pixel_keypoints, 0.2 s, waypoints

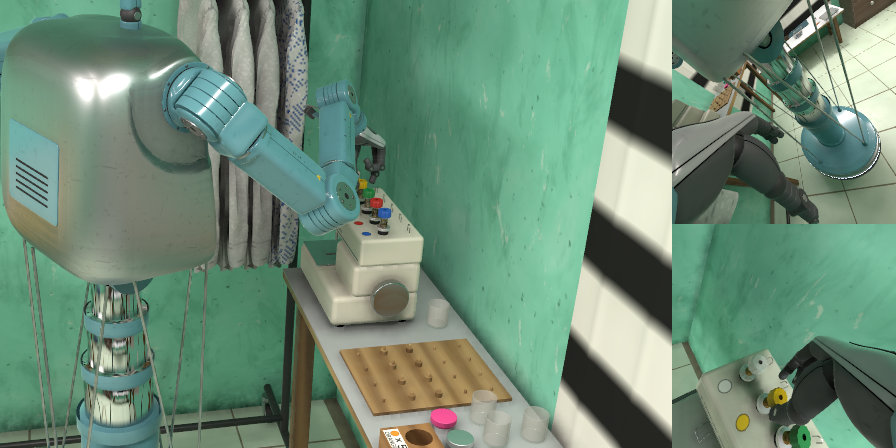R 61 -97 2110, -7 92 39, 79 -19 58, 25, tips 5 17 124, 15 70 126, 6 44 74. L -516 34 2171, -13 88 45, -61 -43 67, 96, tips 15 12 123, 21 -106 124, 4 -106 125. Base. Camera 1752, 6 -92 -40

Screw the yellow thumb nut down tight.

R525351502514431504527427501t514509501i500500500m500500500 L270449501257504501281538501 B500500501
